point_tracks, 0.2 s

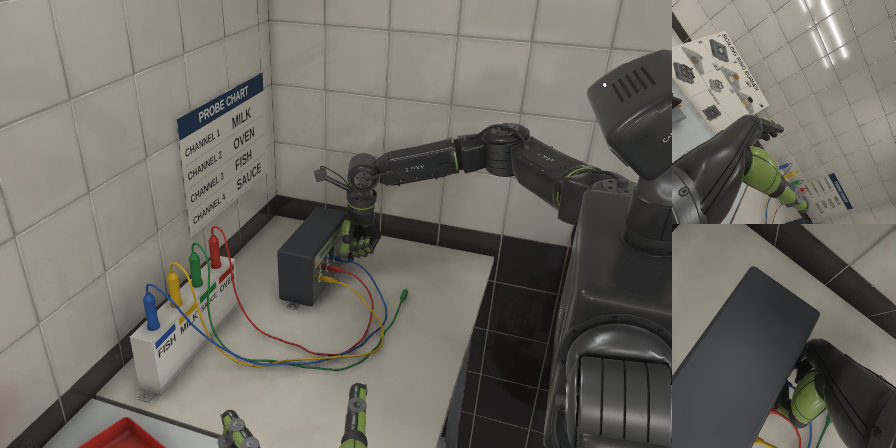R 21 88 1408, -30 95 -4, 33 14 93, 2, tips 16 35 107, 18 58 108, 7 45 63, -10 43 56, -22 41 51. L -36 169 564, -24 -58 78, 97 -20 15, 96, tips 15 12 123, 21 -106 124, 4 -106 125, -13 -107 122, -28 -104 102. Base. Camera 797, 1 -88 -48
0: (360.1, 211.5, 1.413)
1: (342.7, 261.9, 1.397)
2: (345.7, 262.7, 1.418)
3: (0.016, 0.035, 0.107)
4: (0.018, 0.058, 0.108)
5: (0.007, 0.045, 0.063)
6: (-0.010, 0.043, 0.056)
7: (-0.022, 0.041, 0.051)
10: (324.7, 539.4, 0.470)
11: (356.9, 394.7, 0.573)
12: (231.0, 425.8, 0.555)
13: (0.015, 0.012, 0.123)
14: (0.021, -0.106, 0.124)
15: (0.004, -0.106, 0.125)
16: (-0.013, -0.107, 0.122)
17: (-0.028, -0.104, 0.102)
base: (0.000, 0.000, 0.000)

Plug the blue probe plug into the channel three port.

0: (360.5, 210.6, 1.412)
1: (342.6, 260.8, 1.393)
2: (346.8, 262.0, 1.421)
3: (0.016, 0.029, 0.107)
4: (0.017, 0.065, 0.108)
5: (0.007, 0.044, 0.068)
6: (-0.010, 0.042, 0.058)
7: (-0.022, 0.040, 0.054)
10: (324.4, 539.1, 0.471)
11: (356.7, 394.5, 0.573)
12: (230.9, 425.6, 0.556)
